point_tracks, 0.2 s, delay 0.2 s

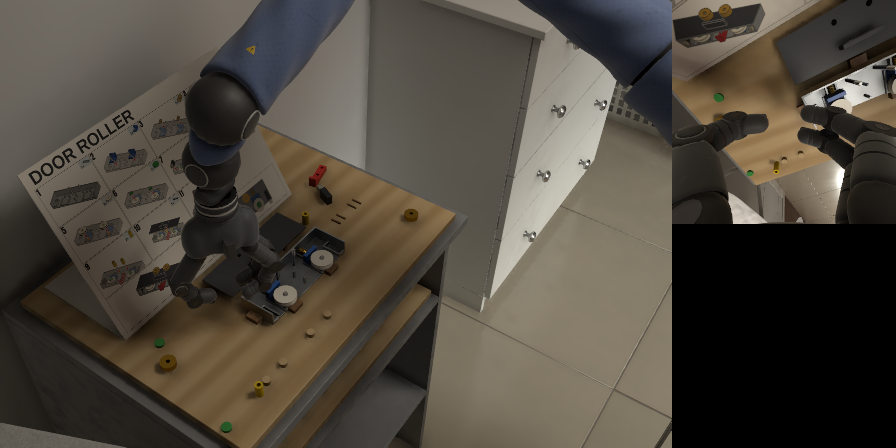R -166 107 1246, -1 73 69, 91 -28 31, 36, tips 0 -30 158, 15 29 160, -15 28 160. Base. Camera 1023, 0 -72 -69
0: (220.0, 237.3, 1.164)
1: (209.5, 298.6, 1.238)
2: (244.1, 287.4, 1.255)
3: (0.000, -0.030, 0.158)
4: (0.015, 0.029, 0.160)
5: (-0.015, 0.028, 0.160)
base: (0.000, 0.000, 0.000)

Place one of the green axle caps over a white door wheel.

0: (169.6, 260.7, 1.147)
1: (162.3, 321.5, 1.221)
2: (197.9, 309.7, 1.239)
